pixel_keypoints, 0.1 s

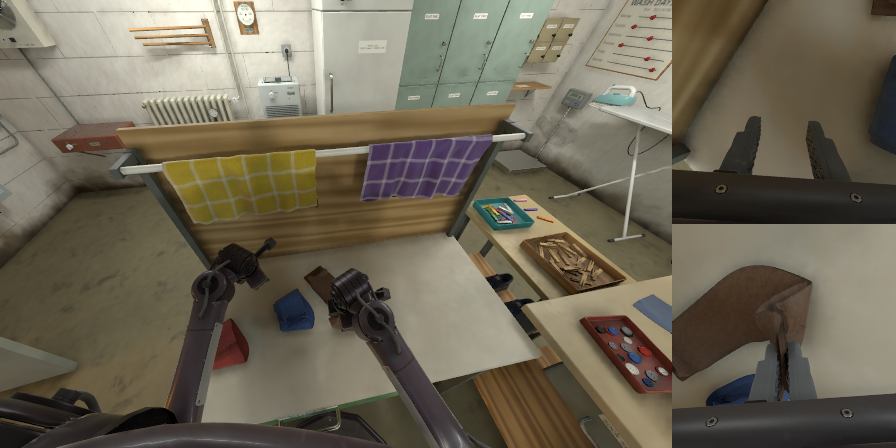R 23 256 632, -3 58 81, 22 80 -57, 7. L -250 163 722, -8 37 93, 66 71 -23, 40. Base. Head 9 45. Camera 1525, 0 -71 -70

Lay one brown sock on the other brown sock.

R509603530505617523507627532 L408565498425586498415564498 B500500500
